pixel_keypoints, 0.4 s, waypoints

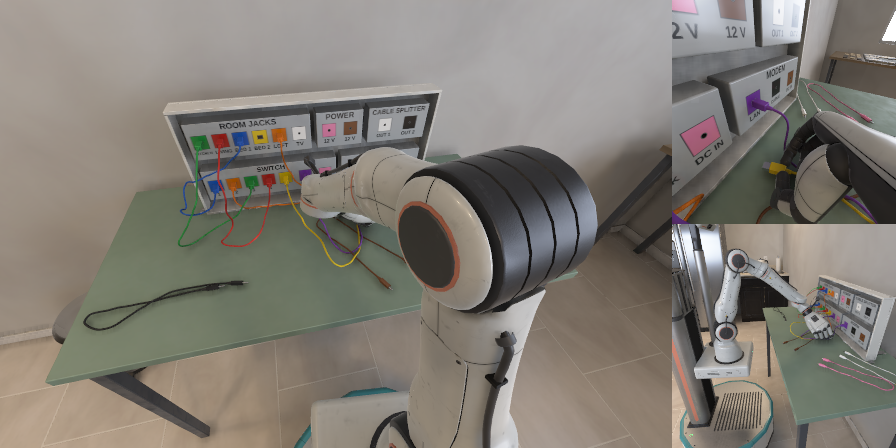R 38 -38 868, -19 30 93, 92 -27 27, 0, tips 24 50 154, 27 80 157, 9 62 96, -14 57 85, -30 58 77. Base. Camera 583, 0 -72 -70

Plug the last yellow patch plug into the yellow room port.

R522442467508469471514466471t502512495i502487493m500501495r500501496l500501496 B500500500
